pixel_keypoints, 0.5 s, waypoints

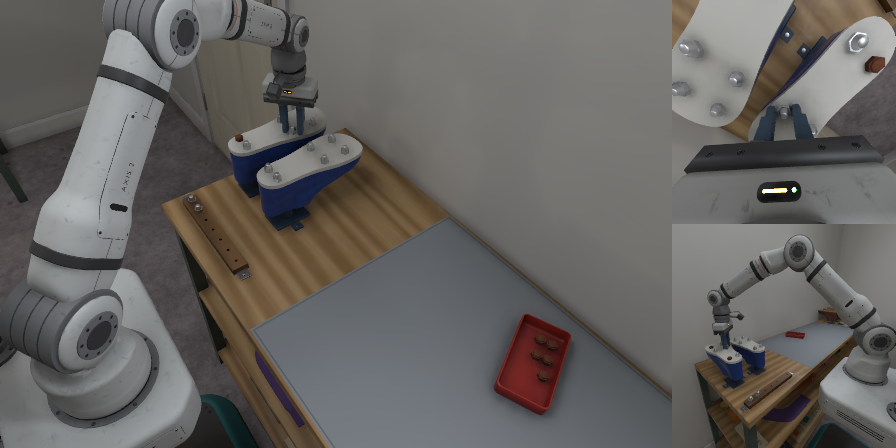R -99 -221 1107, -2 69 72, -98 -15 13, 24. Base. Camera 810, 2 -69 -73

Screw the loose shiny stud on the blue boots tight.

R454285499460356501452354497 B500500500
